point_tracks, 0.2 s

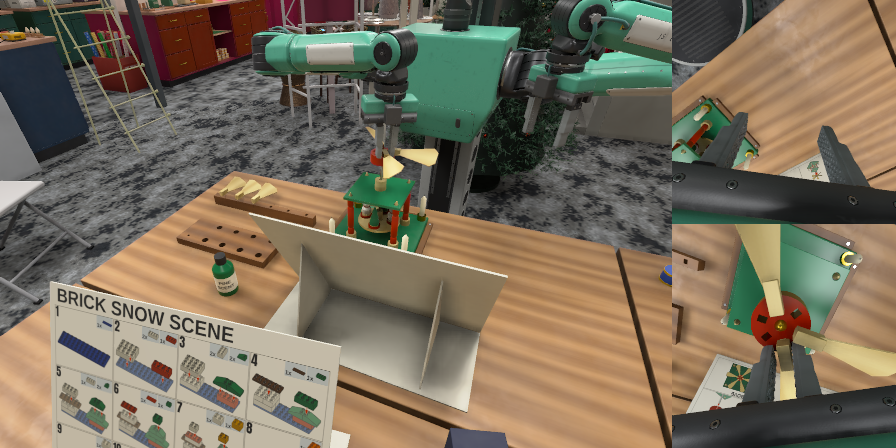R 109 -162 835, -1 82 57, 99 -5 10, 17. L 419 -183 754, 2 82 57, 36 53 -77, 70. Base. Camera 606, -3 -82 -57
0: (388.9, 96.1, 0.767)
1: (375.8, 151.0, 0.833)
2: (392.1, 150.4, 0.837)
10: (562.4, 69.2, 0.685)
11: (561.6, 140.0, 0.719)
12: (526.1, 124.7, 0.788)
base: (0.000, 0.000, 0.000)

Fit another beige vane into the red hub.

0: (389.2, 91.0, 0.761)
1: (376.0, 146.7, 0.827)
2: (392.4, 146.2, 0.831)
10: (562.3, 69.4, 0.685)
11: (561.5, 140.2, 0.719)
12: (526.1, 124.9, 0.789)
